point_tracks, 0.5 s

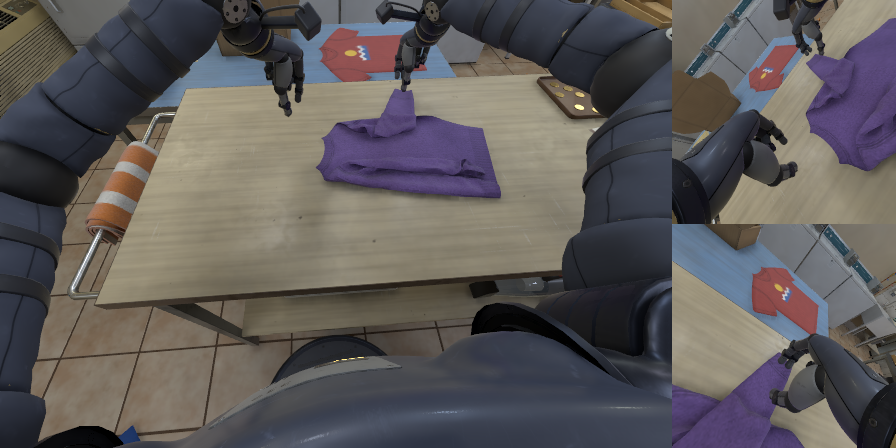R 172 -374 649, 0 53 85, -2 -85 53, 40, tips 15 20 124, 23 74 125, 6 74 125, -10 40 66, -21 39 59. L -86 -241 496, 0 53 85, -33 80 -50, 18, tips 15 -24 125, 15 -70 126, 7 -44 75, -10 -40 66, -22 -39 60. Base. Head -15 58. Camera 1296, 0 -53 -85
0: (414.0, 22.7, 0.547)
1: (403.4, 85.0, 0.633)
2: (399.7, 72.4, 0.665)
3: (0.015, 0.020, 0.124)
4: (0.023, 0.074, 0.125)
5: (0.006, 0.074, 0.125)
6: (-0.010, 0.040, 0.066)
7: (-0.021, 0.039, 0.059)
10: (280.9, 29.4, 0.395)
11: (287.7, 106.7, 0.487)
12: (295.7, 96.0, 0.506)
13: (0.015, -0.024, 0.125)
14: (0.015, -0.070, 0.126)
15: (0.007, -0.044, 0.075)
16: (-0.010, -0.040, 0.066)
17: (-0.022, -0.039, 0.060)
base: (0.000, 0.000, 0.000)
head: (-0.261, 1.013)

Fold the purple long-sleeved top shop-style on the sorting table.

0: (433.7, 24.2, 0.542)
1: (419.7, 87.0, 0.627)
2: (416.4, 74.2, 0.659)
4: (0.023, 0.075, 0.125)
10: (300.6, 28.2, 0.397)
11: (303.6, 105.2, 0.489)
12: (311.8, 94.8, 0.508)
17: (-0.021, -0.039, 0.059)
base: (0.000, 0.000, 0.034)
